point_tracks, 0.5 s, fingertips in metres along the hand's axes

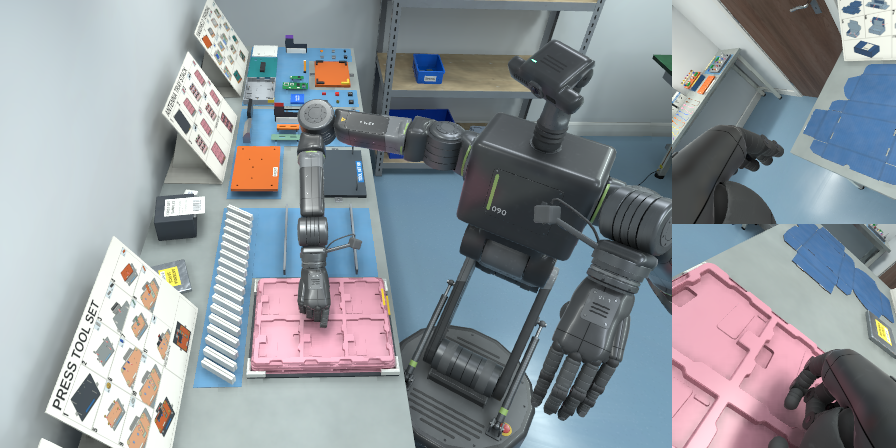R -36 232 1315, -2 75 66, 7 66 -74, 15, tips 18 25 106, 18 66 107, 6 44 64, -10 42 58, -22 41 52. L 292 192 709, -3 74 67, 53 -56 64, 96, tips 15 12 123, 21 -106 124, 4 -106 125, -13 -107 122, -28 -104 102. Base. Camera 1095, 4 -74 -67
0: (320.3, 284.1, 1.235)
1: (320.2, 311.0, 1.328)
2: (320.8, 322.2, 1.302)
3 thumb: (0.018, 0.025, 0.106)
4 index: (0.018, 0.066, 0.107)
5 middle: (0.006, 0.044, 0.064)
6 ring: (-0.010, 0.042, 0.058)
7 little: (-0.022, 0.041, 0.052)
10: (585.2, 310.1, 0.628)
11: (564.5, 336.2, 0.746)
12: (541.4, 399.8, 0.672)
13 thumb: (0.015, 0.012, 0.123)
14 index: (0.021, -0.106, 0.124)
15 middle: (0.004, -0.106, 0.125)
16 ring: (-0.013, -0.107, 0.122)
17 little: (-0.028, -0.104, 0.102)
base: (0.000, 0.000, 0.000)

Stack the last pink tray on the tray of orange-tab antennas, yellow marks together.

0: (320.8, 243.0, 1.209)
1: (320.6, 273.7, 1.301)
2: (321.2, 283.8, 1.276)
3 thumb: (0.017, 0.027, 0.106)
4 index: (0.018, 0.067, 0.108)
5 middle: (0.006, 0.044, 0.074)
6 ring: (-0.010, 0.040, 0.065)
7 little: (-0.021, 0.039, 0.059)
10: (585.9, 309.8, 0.628)
11: (565.0, 335.9, 0.746)
12: (542.0, 399.5, 0.672)
